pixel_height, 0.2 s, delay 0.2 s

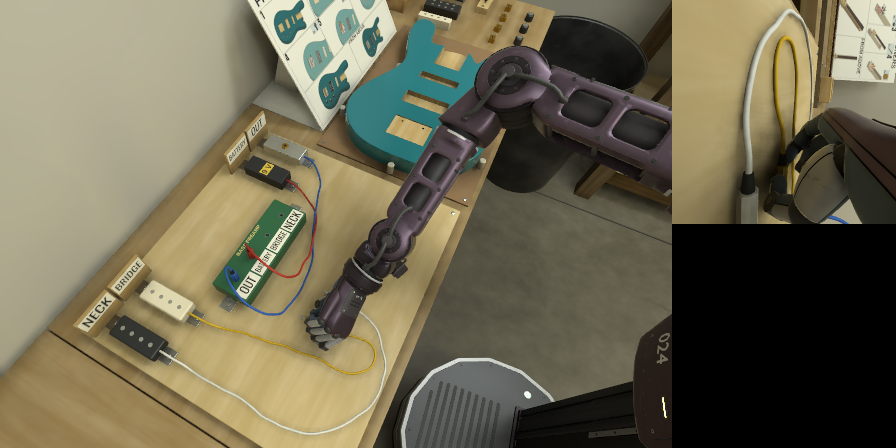R -32 653 194, -70 71 5, -7 0 -100, 6, tips 14 26 90, 15 53 92, 5 37 63, -8 34 55, -18 33 50. Base. Camera 656, 1 86 51, 100 -1 0

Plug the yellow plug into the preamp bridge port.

R315324004500500500499t500500500i499500500m500500500r500500499l500500500
